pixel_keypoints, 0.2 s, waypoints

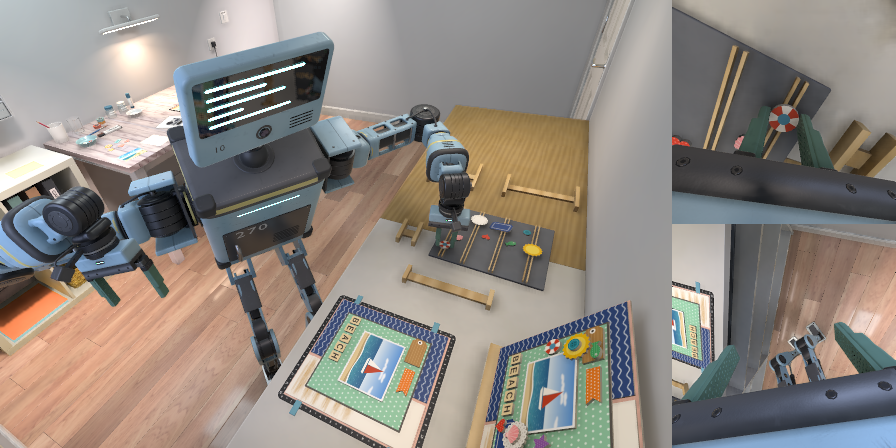R -413 148 772, 28 82 50, -96 20 21, 110. L 336 56 1144, 7 77 63, -96 -13 26, 32. Base. Camera 819, -7 -77 -63

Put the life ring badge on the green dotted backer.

R268537500 L612476495601521494615524496 B500500500
